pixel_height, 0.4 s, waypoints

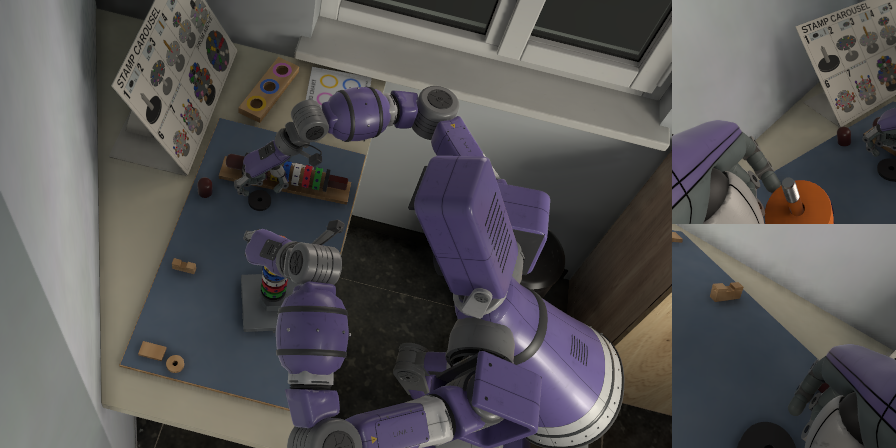R 3 1499 1012, 3 99 -14, -98 0 -21, 37, tips 15 11 113, 15 83 115, 6 44 74, -10 40 66. L 36 1299 739, 15 94 30, 90 0 -43, 36, tips 16 -12 114, 15 -82 115, 6 -44 70, -10 -40 62. Base. Camera 1539, 10 84 53, 99 -12 0

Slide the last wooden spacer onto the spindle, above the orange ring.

R260192040500500500501t500500500i500500501m500500500r500500500 L251284210500484500492t500496494i500504494m500500504r500500503 B500500500
